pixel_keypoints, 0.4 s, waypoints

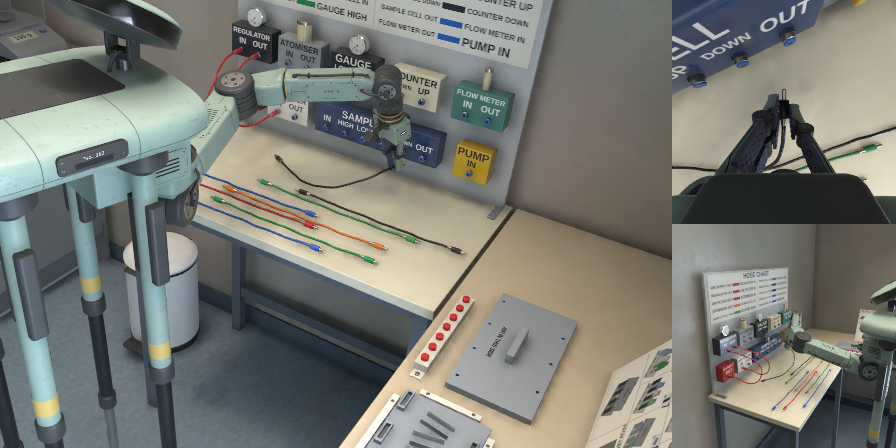R 157 -160 1882, 14 70 70, 59 51 -63, 12. Base. Camera 984, 8 -84 -54

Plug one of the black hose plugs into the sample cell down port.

R553346502550398501557402507 B500500500
